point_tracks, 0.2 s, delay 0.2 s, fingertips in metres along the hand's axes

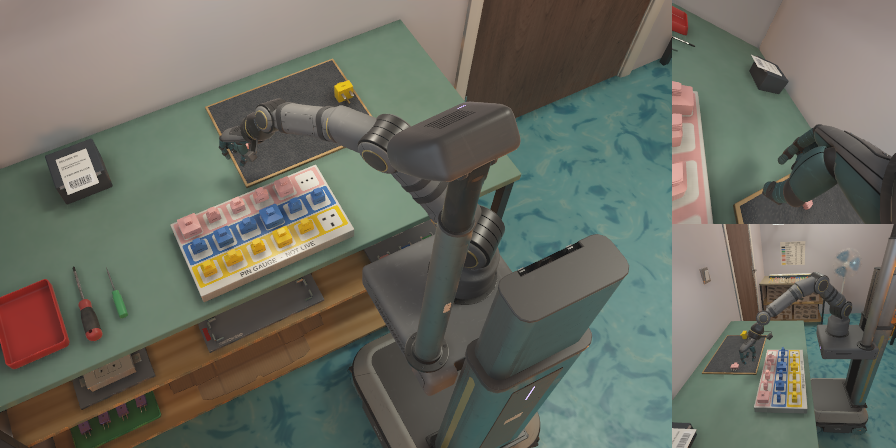R -239 -154 1643, -5 60 80, -86 -43 27, 16, tips 13 19 105, 13 59 105, 5 36 62. Base. Camera 1415, -3 -52 -85
0: (230.3, 121.7, 1.547)
1: (240.3, 161.0, 1.638)
2: (227.8, 154.9, 1.648)
3 thumb: (0.013, 0.019, 0.105)
4 index: (0.013, 0.059, 0.105)
5 middle: (0.005, 0.036, 0.062)
base: (0.000, 0.000, 0.000)

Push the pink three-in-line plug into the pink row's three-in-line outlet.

0: (276.3, 82.5, 1.644)
1: (257.1, 127.2, 1.692)
2: (249.3, 117.9, 1.708)
3 thumb: (0.012, 0.019, 0.105)
